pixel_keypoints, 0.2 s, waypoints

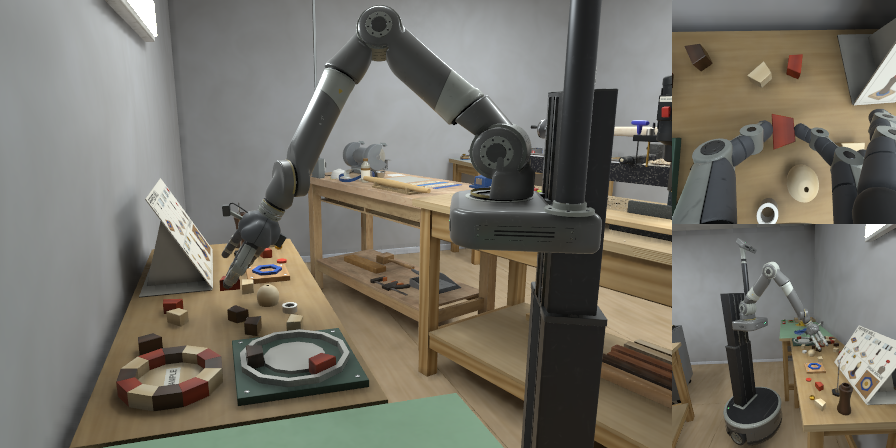R -252 124 1251, -53 83 17, -10 -26 96, 28, tips 0 -27 176, 30 113 166, 0 24 178, -30 114 165. Base. Camera 1366, -2 -97 -22

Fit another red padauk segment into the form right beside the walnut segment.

R424522446397587462401580452t500502499i500500500m500498499r500500500 B500500500
